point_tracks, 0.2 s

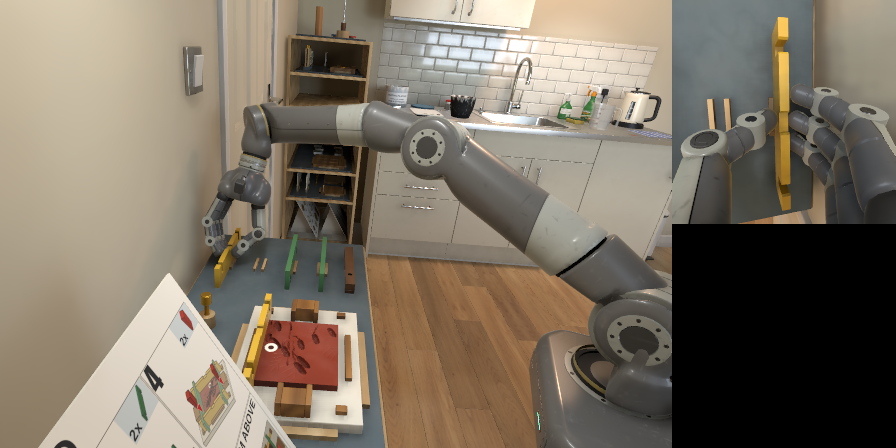R -236 49 927, -28 96 6, -96 -28 -4, 10, tips 0 -19 176, 30 15 178, 0 14 178, -30 14 178. Base. Camera 488, 8 -91 -40
0: (243.1, 193.0, 0.920)
1: (235.0, 247.0, 0.927)
2: (221.9, 243.2, 0.926)
3: (0.000, -0.019, 0.176)
4: (0.030, 0.015, 0.178)
5: (0.000, 0.014, 0.178)
6: (-0.030, 0.014, 0.178)
base: (0.000, 0.000, 0.000)

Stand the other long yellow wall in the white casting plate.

0: (243.1, 193.0, 0.920)
1: (232.8, 246.4, 0.927)
2: (224.1, 243.9, 0.926)
3: (0.000, -0.016, 0.176)
4: (0.030, 0.010, 0.178)
5: (0.000, 0.010, 0.178)
6: (-0.030, 0.011, 0.178)
